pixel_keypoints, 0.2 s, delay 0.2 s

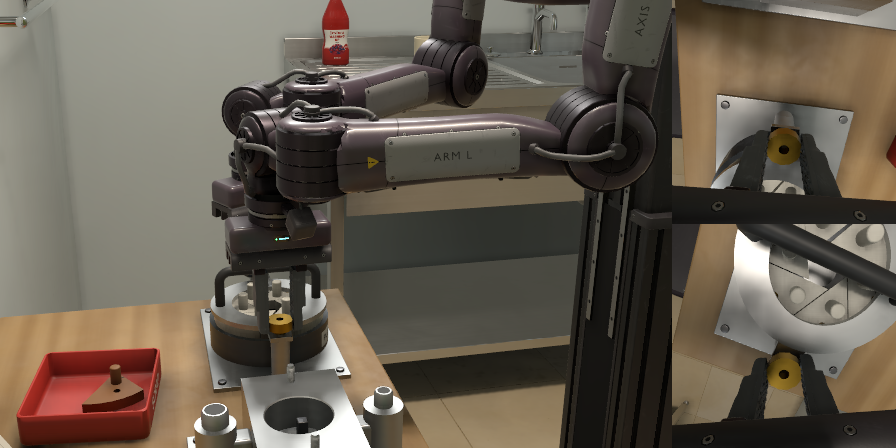R -103 53 1128, 0 94 33, -76 21 -61, 27. L -64 109 962, 0 95 33, -97 8 -25, 27. Base. Camera 490, 0 -95 -32

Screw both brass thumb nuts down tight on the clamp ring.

R420429500429558486415556515 L441493501437638513449645489 B500500500
